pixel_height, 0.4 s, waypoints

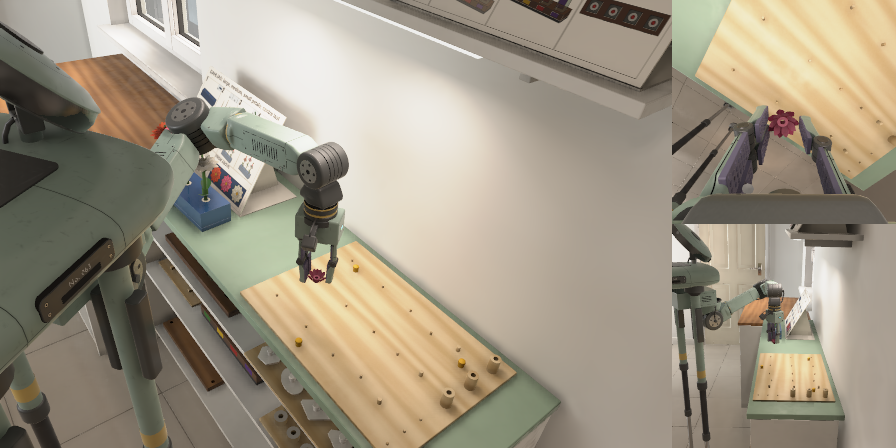R 14 717 814, 2 100 0, 97 -1 -25, 37. Base. Camera 878, 4 59 81, 100 -7 0

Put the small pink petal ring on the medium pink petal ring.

R275218200500491502497 B500500500
